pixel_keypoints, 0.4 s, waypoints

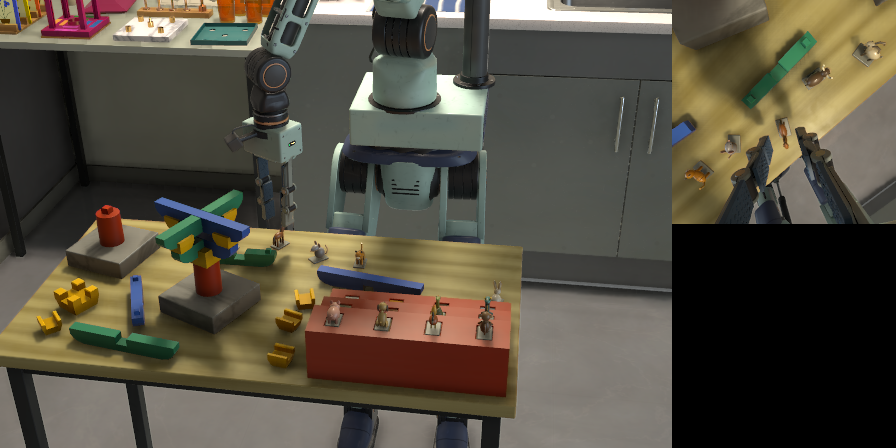R -110 -25 1790, 3 87 49, -77 -29 57, 36. Base. Camera 927, -3 -87 -49

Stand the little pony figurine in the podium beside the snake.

R438416507453506507431494507 B500500500
